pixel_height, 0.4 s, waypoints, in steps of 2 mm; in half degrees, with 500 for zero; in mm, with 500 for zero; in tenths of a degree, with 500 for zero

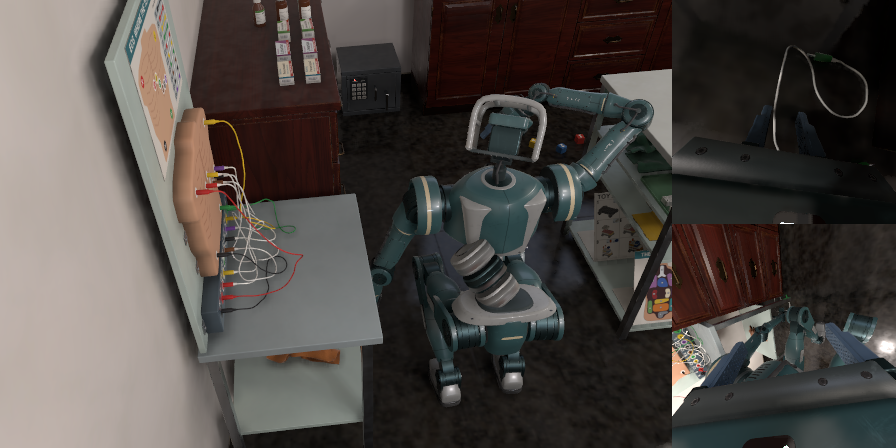R 493 1221 1717, -59 80 -10, 77 59 24, 110. L -91 1996 1391, -57 82 -9, -15 0 99, 34. Base. Camera 2028, -3 68 73, 100 4 0

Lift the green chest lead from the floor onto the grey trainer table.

L336359014501493495493
